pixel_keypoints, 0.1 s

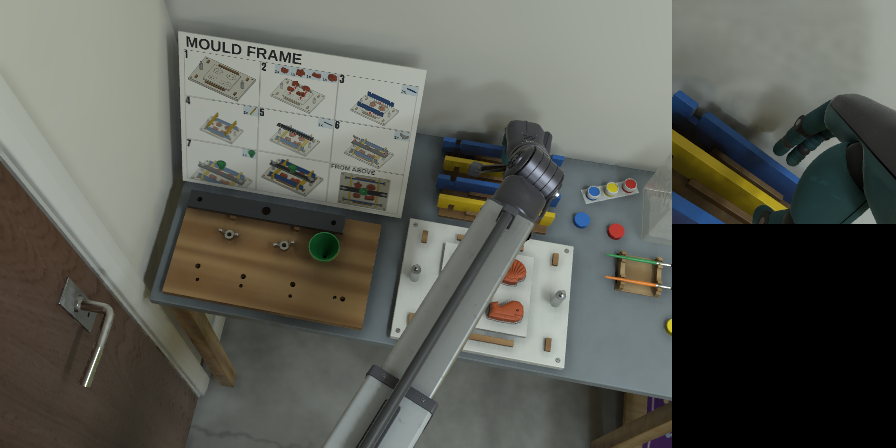R 314 -120 1422, 2 30 95, 19 -94 29, 46, tips 15 17 122, 24 78 123, 7 78 123, -8 32 78, -18 32 70. Base. Camera 1318, -1 -40 -92

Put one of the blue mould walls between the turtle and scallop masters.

R684359500669416503672384498t506520500i497492500m497492501r500496492l501497494 B500500500
